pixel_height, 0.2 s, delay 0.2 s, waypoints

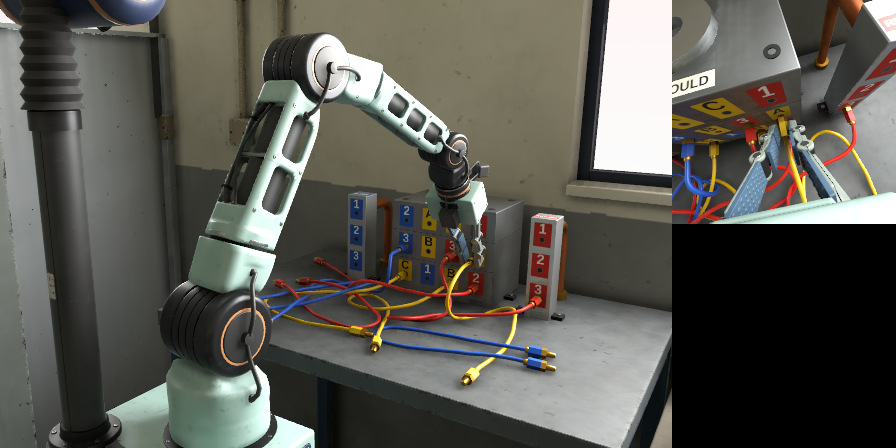R 275 355 1248, 31 83 46, 82 0 -57, 17. Base. Camera 474, 0 23 97, 100 0 0

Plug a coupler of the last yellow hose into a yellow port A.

R475252119501501499483 B500500500
